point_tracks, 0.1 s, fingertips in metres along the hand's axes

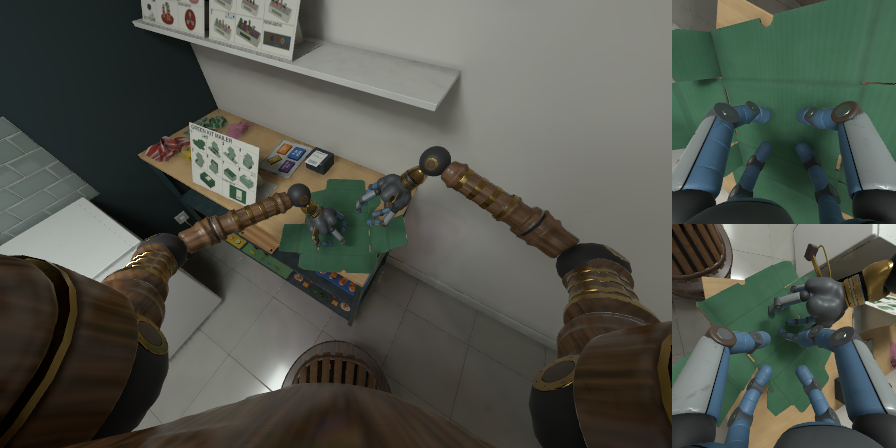R 118 -46 822, -56 46 69, -17 -88 44, 60, tips 0 -40 179, 40 0 179, 0 40 179, -39 0 179. L 2 55 968, 45 54 71, -69 72 -11, 59, tips 0 39 178, 39 0 179, 0 -40 179, -40 0 179. Base. Head 5 55. Camera 858, 0 -57 -82
0: (391.2, 192.5, 0.739)
1: (369.9, 220.0, 0.804)
2: (364.7, 201.4, 0.840)
3 thumb: (0.000, -0.040, 0.179)
4 index: (0.040, 0.000, 0.179)
5 middle: (0.000, 0.040, 0.179)
6 ring: (-0.039, 0.000, 0.179)
10: (321.6, 220.4, 0.883)
11: (329.2, 242.3, 0.964)
12: (341.6, 229.1, 0.972)
13 thumb: (0.000, 0.039, 0.178)
14 index: (0.039, 0.000, 0.179)
15 middle: (0.000, -0.040, 0.179)
16 ring: (-0.040, 0.000, 0.179)
base: (0.000, 0.000, 0.000)
head: (0.086, 0.959)

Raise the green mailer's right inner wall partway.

0: (389.1, 192.2, 0.740)
1: (369.6, 220.0, 0.809)
2: (362.0, 201.2, 0.837)
4 index: (0.039, 0.000, 0.179)
5 middle: (0.000, 0.039, 0.179)
6 ring: (-0.039, -0.001, 0.179)
10: (321.6, 222.3, 0.892)
11: (328.6, 244.7, 0.972)
12: (342.5, 229.6, 0.981)
13 thumb: (0.000, 0.049, 0.182)
14 index: (0.040, 0.000, 0.179)
16 ring: (-0.056, 0.008, 0.183)
